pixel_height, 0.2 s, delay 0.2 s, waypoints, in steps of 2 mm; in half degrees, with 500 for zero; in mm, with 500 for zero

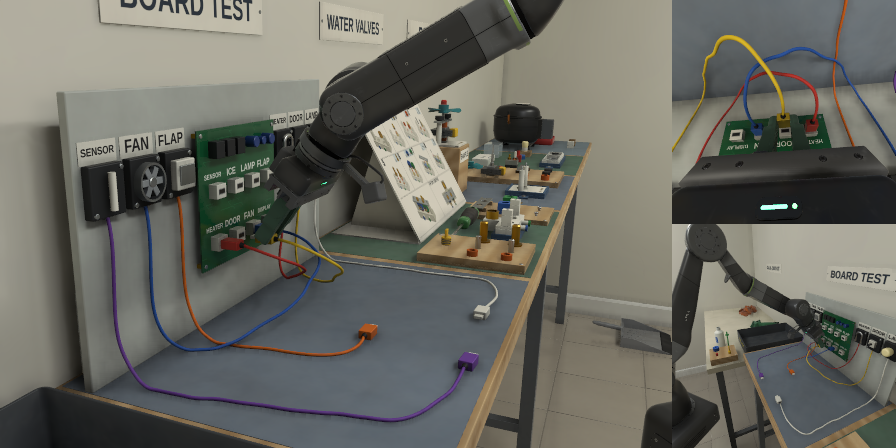R -88 224 846, -53 82 23, -40 0 -92, 17. Camera 1230, 0 24 97, 100 -1 0

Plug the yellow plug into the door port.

R268231502500499500483
